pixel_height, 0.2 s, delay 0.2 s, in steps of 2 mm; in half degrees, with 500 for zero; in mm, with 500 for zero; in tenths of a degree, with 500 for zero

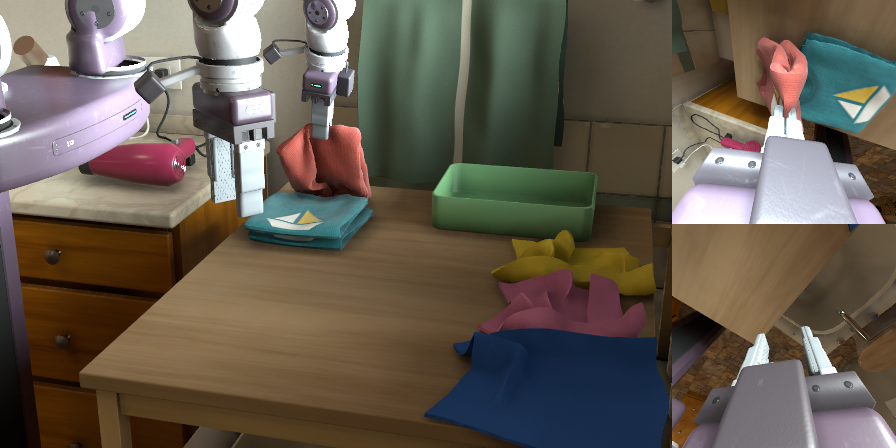R -112 343 1026, 0 100 0, 56 0 -83, 49. L -28 419 1611, -7 96 28, -27 25 -93, 6. Base. Camera 1383, 0 34 94, 100 1 0

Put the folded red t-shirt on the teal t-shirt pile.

R236196520500500500500 L314144473513501493498 B500500500
